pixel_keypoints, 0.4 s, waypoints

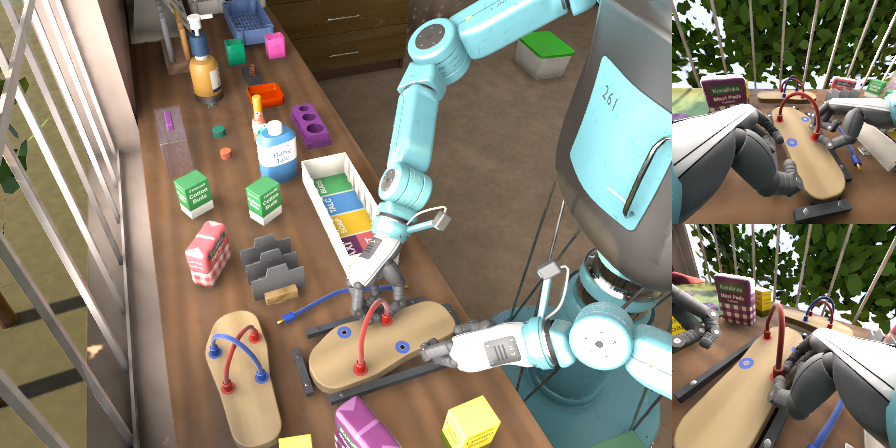R 76 158 828, 24 95 20, -88 30 -37, 2, tips 20 34 107, 19 56 108, 6 45 62. L 159 169 761, -33 8 94, 88 -33 34, 18, tips 17 -24 106, 17 -69 108, 7 -44 74. Base. Camera 707, 0 -72 -69

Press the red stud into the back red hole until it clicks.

R530544504551642505542649507t500510495i502490495m500500500 L653686500613661499594674501t501500500i500501500m500500499 B500500500
